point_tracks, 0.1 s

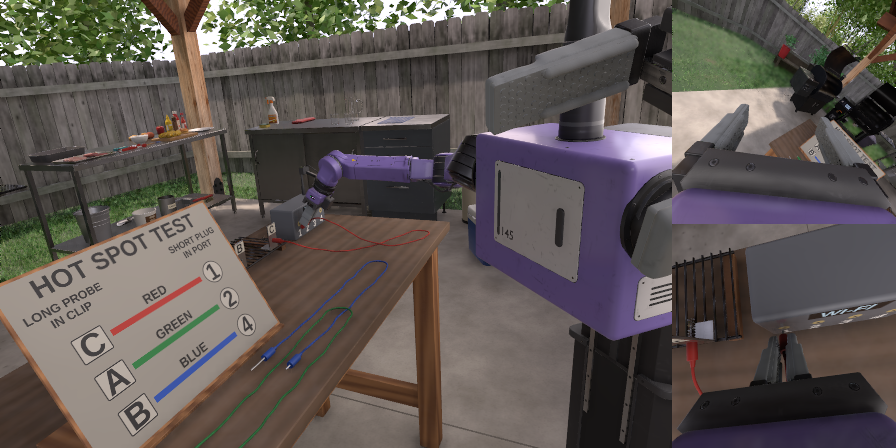R -94 -11 1472, -43 76 49, 43 -30 85, 13. L 101 -29 194, -94 34 -5, -26 -62 74, 94. Base. Camera 515, -9 -94 -32
0: (320.9, 189.1, 1.413)
1: (302.6, 220.9, 1.458)
2: (307.6, 217.9, 1.485)
10: (833.5, 60.8, 0.200)
11: (505.2, 95.6, 0.236)
12: (691.3, 241.2, 0.152)
base: (0.000, 0.000, 0.000)

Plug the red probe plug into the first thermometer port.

0: (321.0, 189.1, 1.417)
1: (303.5, 219.9, 1.468)
2: (306.7, 218.0, 1.485)
10: (829.8, 60.3, 0.201)
11: (503.3, 95.2, 0.237)
12: (687.3, 239.5, 0.153)
base: (0.000, 0.000, -0.001)
